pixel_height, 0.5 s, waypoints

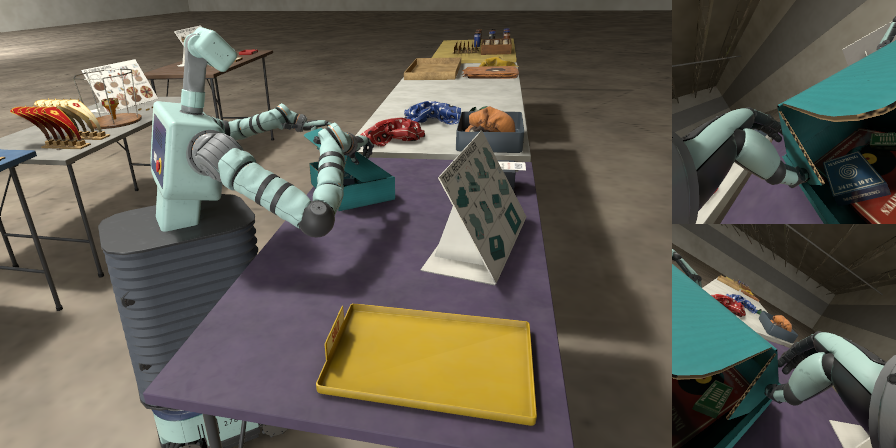R 46 534 1597, 11 86 49, 72 -41 56, 26, tips 12 19 104, 17 59 106, 3 58 105. L -52 554 1849, 50 81 -31, -87 47 -17, 54, tips 14 -8 105, 18 -75 106, 4 -74 105. Base. Camera 698, -3 43 90, 100 6 0

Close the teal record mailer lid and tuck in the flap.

R349135231474519496531t500485500i500515500m500516500 L330142143500500500503t500502500i500501500m500500500 B500500500
